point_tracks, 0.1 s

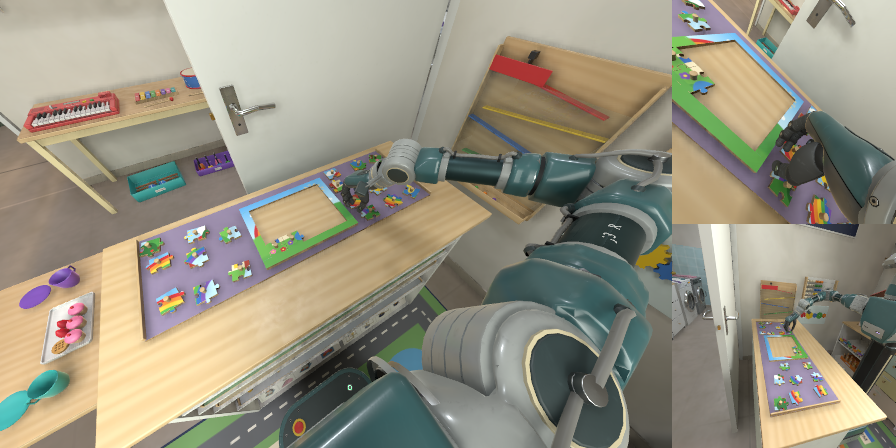R 55 -55 658, -1 64 77, -68 -57 47, 20, tips 15 29 125, 24 65 125, 7 65 125, -10 40 66, -21 39 59. Base. Camera 541, 0 -62 -78
0: (357.3, 170.8, 0.566)
1: (358.8, 208.0, 0.648)
2: (349.0, 200.7, 0.667)
3: (0.015, 0.029, 0.125)
4: (0.024, 0.065, 0.125)
5: (0.007, 0.065, 0.125)
6: (-0.010, 0.040, 0.066)
7: (-0.021, 0.039, 0.059)
base: (0.000, 0.000, 0.000)

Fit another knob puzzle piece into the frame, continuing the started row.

0: (375.2, 164.8, 0.582)
1: (374.1, 202.2, 0.664)
2: (365.2, 194.4, 0.685)
5: (0.007, 0.065, 0.126)
